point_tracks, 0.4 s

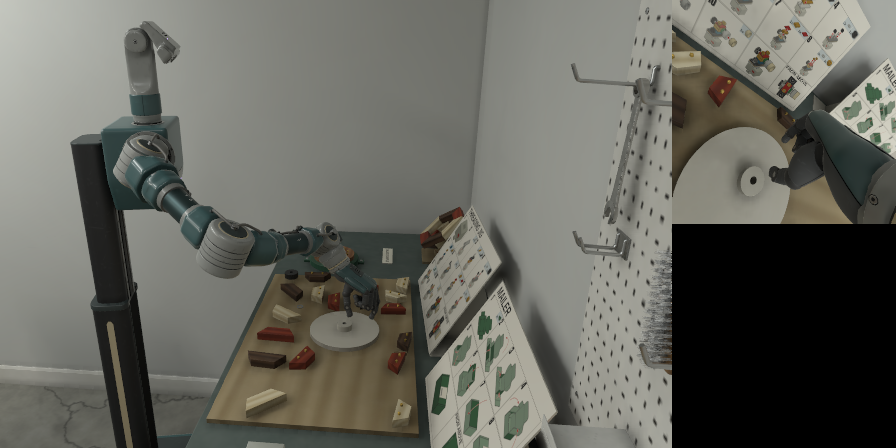R 65 231 1413, -2 97 26, 98 7 -20, 26, tips 15 18 125, 15 75 125, 7 43 74, -10 40 66, -22 39 59. Base. Camera 1648, 0 -94 -35
0: (361.4, 268.3, 1.382)
1: (351.3, 311.2, 1.417)
2: (368.9, 313.1, 1.408)
3: (0.015, 0.018, 0.125)
4: (0.015, 0.075, 0.125)
5: (0.007, 0.043, 0.074)
6: (-0.010, 0.040, 0.066)
7: (-0.022, 0.039, 0.059)
base: (0.000, 0.000, 0.000)

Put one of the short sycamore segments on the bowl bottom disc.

0: (375.0, 284.1, 1.302)
1: (363.0, 330.9, 1.326)
2: (382.0, 333.3, 1.316)
4: (0.015, 0.075, 0.126)
7: (-0.021, 0.039, 0.059)
